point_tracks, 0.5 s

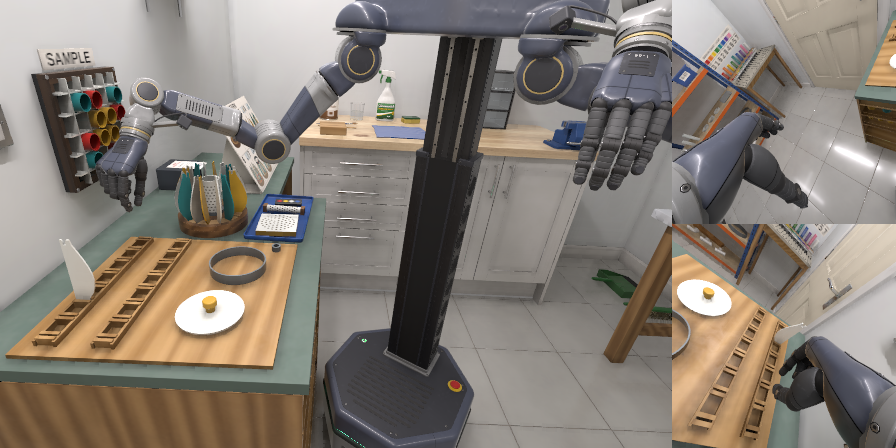R -440 -45 797, -9 90 42, -14 41 -90, 6, tips 15 32 124, 15 62 125, 6 44 74, -10 40 66, -22 39 60. L 328 -77 477, -5 89 45, 55 -35 76, 96, tips 15 12 123, 21 -106 124, 4 -106 125, -13 -107 122, -28 -104 102. Base. Camera 485, 5 -89 -44
0: (124.0, 147.5, 0.746)
1: (135.9, 200.1, 0.809)
2: (128.2, 204.4, 0.785)
3: (0.015, 0.032, 0.124)
4: (0.015, 0.062, 0.125)
5: (0.006, 0.044, 0.074)
6: (-0.010, 0.040, 0.066)
7: (-0.022, 0.039, 0.060)
10: (624.5, 63.2, 0.424)
11: (588.7, 154.6, 0.521)
12: (585.9, 174.7, 0.433)
13: (0.015, 0.012, 0.123)
14: (0.021, -0.106, 0.124)
15: (0.004, -0.106, 0.125)
16: (-0.013, -0.107, 0.122)
17: (-0.028, -0.104, 0.102)
base: (0.000, 0.000, 0.000)

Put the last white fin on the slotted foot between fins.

0: (100.4, 171.2, 0.636)
1: (105.0, 227.4, 0.699)
2: (96.2, 233.7, 0.675)
5: (0.006, 0.044, 0.073)
6: (-0.010, 0.040, 0.065)
7: (-0.021, 0.039, 0.060)
10: (624.6, 63.2, 0.424)
11: (588.7, 154.5, 0.521)
12: (585.9, 174.6, 0.433)
